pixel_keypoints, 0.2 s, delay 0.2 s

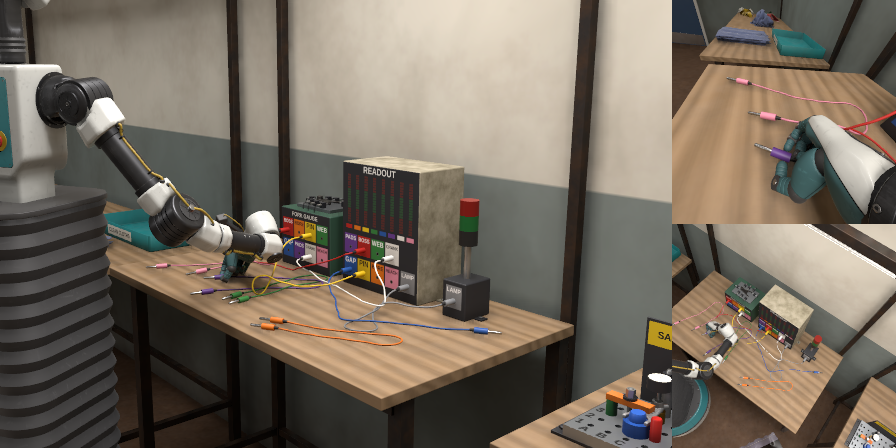R -313 156 2091, -44 89 9, -21 -20 96, 7, tips 18 31 106, 18 63 108, 6 43 74, -10 40 67, -21 39 59. Base. Camera 1435, 0 -98 -21

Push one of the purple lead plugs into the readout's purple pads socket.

R404525500386585502385582498t500504500i501493500m500500500r500500500l500500500 B500500500
